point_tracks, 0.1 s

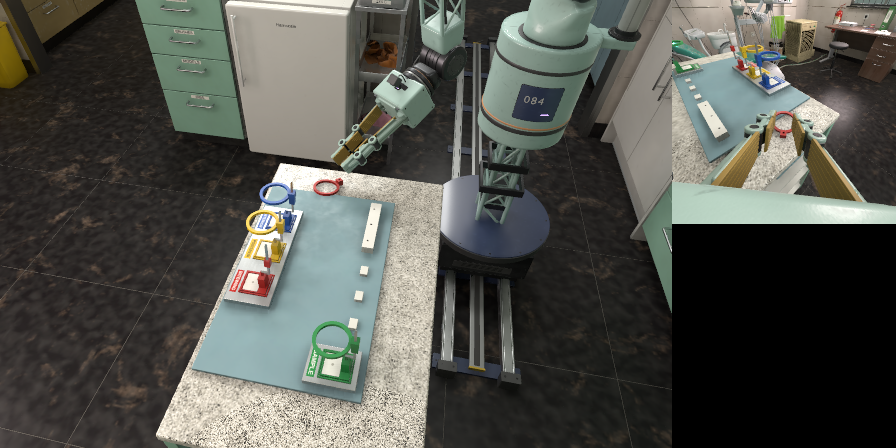R 25 -161 1134, -70 72 4, -53 -54 65, 33. Base. Camera 788, 0 -69 -73
0: (379.3, 122.1, 1.130)
1: (351.1, 162.4, 1.117)
2: (339.5, 152.7, 1.151)
base: (0.000, 0.000, 0.000)

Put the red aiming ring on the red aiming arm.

0: (377.1, 129.4, 1.143)
1: (349.2, 169.3, 1.130)
2: (337.8, 159.6, 1.165)
